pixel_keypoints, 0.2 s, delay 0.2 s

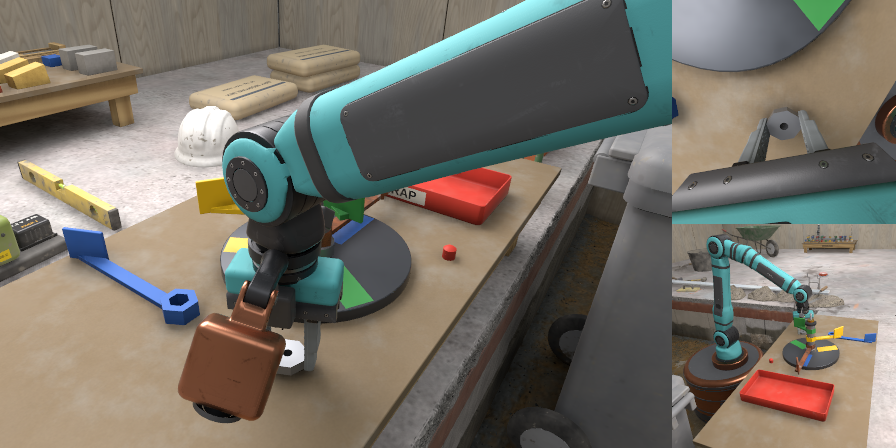R -54 144 544, -3 86 50, 99 11 -12, 40. Base. Camera 618, 3 -86 -50

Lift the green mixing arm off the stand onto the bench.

R450555497420682499484695496 B500500500
